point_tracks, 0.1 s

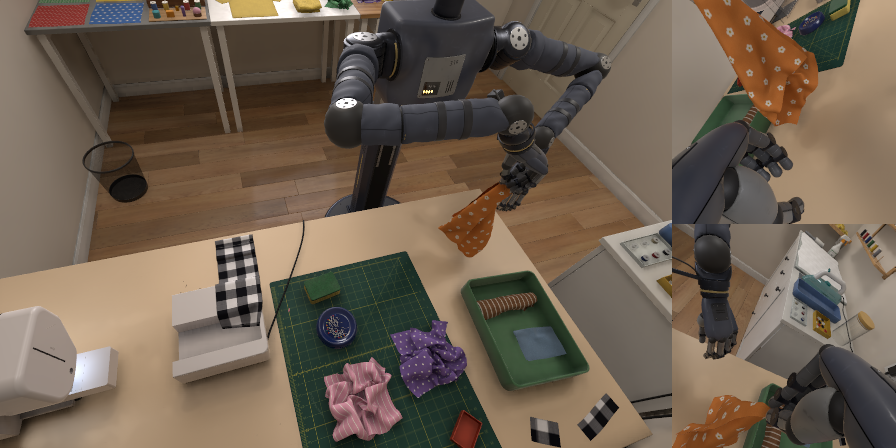R 420 -106 803, -8 58 81, 99 -2 11, 0, tips 18 37 125, 22 50 126, 4 47 125, -12 47 122, -28 49 109. L 537 -77 1100, -12 64 76, 49 -62 60, 30, tips 15 -24 124, 21 -69 125, 4 -69 125, -12 -70 122, -28 -72 109. Base. Camera 1677, 8 -58 -81
0: (536.3, 140.5, 0.706)
1: (504.3, 179.2, 0.802)
2: (512.0, 179.2, 0.804)
3: (0.018, 0.037, 0.125)
4: (0.022, 0.050, 0.126)
5: (0.004, 0.047, 0.125)
6: (-0.012, 0.047, 0.122)
7: (-0.028, 0.049, 0.109)
10: (515.6, 172.5, 1.009)
11: (498.0, 195.4, 1.115)
12: (494.9, 204.2, 1.085)
13: (0.015, -0.024, 0.124)
14: (0.021, -0.069, 0.125)
15: (0.004, -0.069, 0.125)
16: (-0.012, -0.070, 0.122)
17: (-0.028, -0.072, 0.109)
base: (0.000, 0.000, 0.000)

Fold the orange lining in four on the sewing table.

0: (536.3, 140.5, 0.706)
1: (504.3, 179.3, 0.802)
2: (512.0, 179.2, 0.804)
3: (0.019, 0.068, 0.111)
4: (0.019, 0.032, 0.118)
5: (0.005, 0.041, 0.121)
6: (-0.012, 0.048, 0.122)
7: (-0.027, 0.049, 0.109)
10: (515.6, 172.5, 1.009)
11: (498.0, 195.4, 1.115)
12: (494.9, 204.3, 1.085)
14: (0.021, -0.070, 0.125)
15: (0.004, -0.070, 0.125)
17: (-0.027, -0.072, 0.109)
base: (0.000, 0.000, 0.001)
